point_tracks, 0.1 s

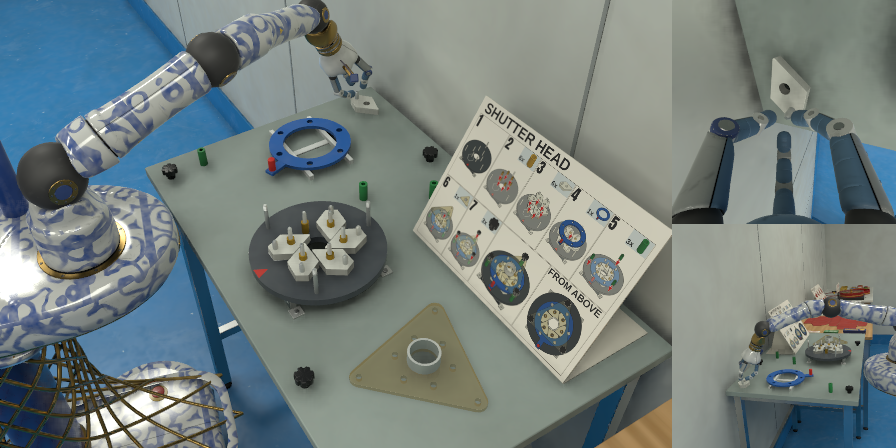R 45 -332 1712, 38 43 82, -92 16 35, 21, tips 0 -19 147, 16 9 146, -16 10 146. Base. Camera 994, -4 -72 -69
0: (334.5, 53.5, 1.614)
1: (361.7, 82.8, 1.705)
2: (345.7, 86.7, 1.719)
3: (0.000, -0.019, 0.147)
4: (0.016, 0.009, 0.146)
5: (-0.016, 0.010, 0.146)
base: (0.000, 0.000, 0.000)

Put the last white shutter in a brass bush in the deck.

0: (335.4, 57.6, 1.623)
1: (360.9, 86.8, 1.715)
2: (348.0, 89.9, 1.727)
3: (0.000, -0.014, 0.147)
4: (0.012, 0.007, 0.146)
5: (-0.012, 0.008, 0.146)
